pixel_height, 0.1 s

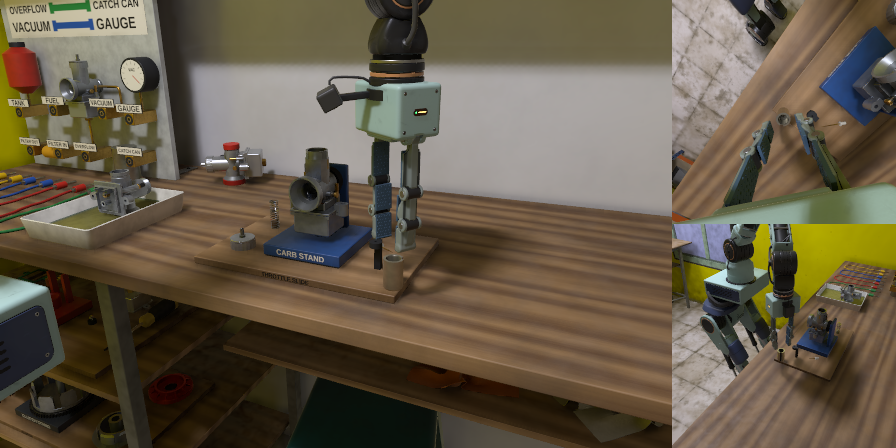R 69 232 614, 0 100 0, -47 0 88, 41. Camera 328, -1 34 94, 100 2 0

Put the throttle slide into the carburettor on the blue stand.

R392231091500500500500
